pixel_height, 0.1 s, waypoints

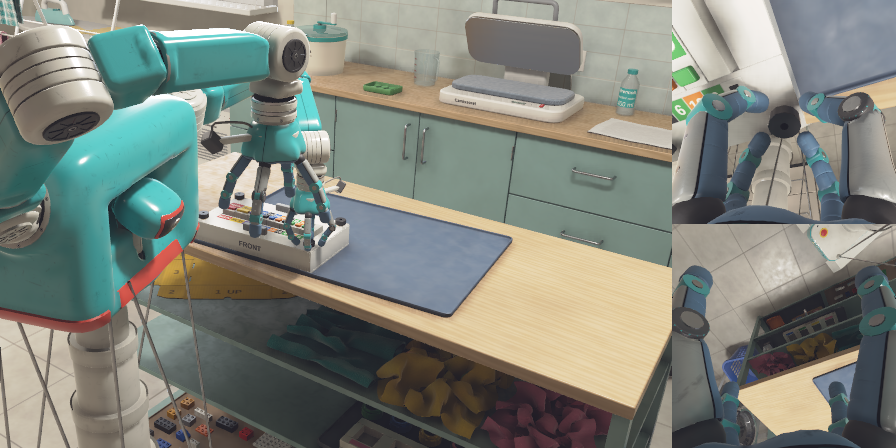R -72 389 924, 0 100 0, 25 0 97, 126, tips 0 -73 123, 72 0 123, 0 72 123, -72 0 123. L -35 679 1439, 0 100 1, 100 0 -6, 38, tips 0 25 123, 25 0 123, 0 -26 123, -25 0 123. Base. Camera 756, 1 40 91, 100 -4 0

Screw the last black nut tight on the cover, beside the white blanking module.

R273207367 L308240077500389499499t500500500i500500500m500500500r501500500 B500500500
